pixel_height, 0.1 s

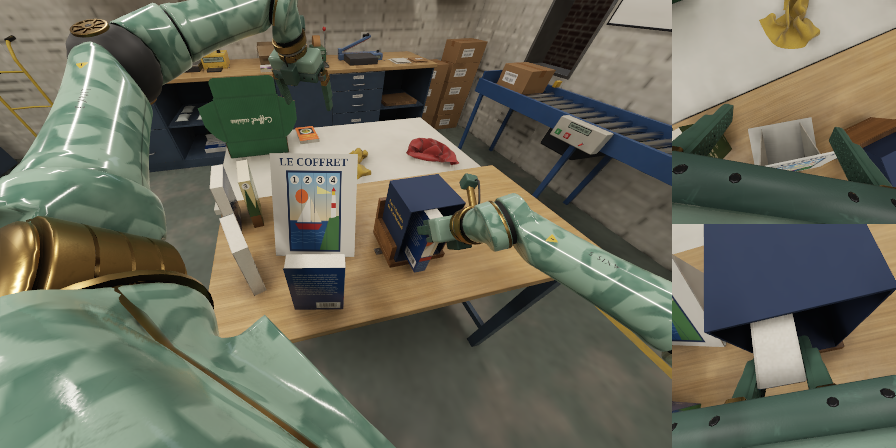R 229 411 386, -14 75 64, 98 0 22, 34. L -73 210 655, 16 92 36, 92 0 -39, 110. Base. Head 41 46. Camera 581, 0 71 70, 100 0 0

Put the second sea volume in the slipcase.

R429228167501500500490 L307100371 B500500500
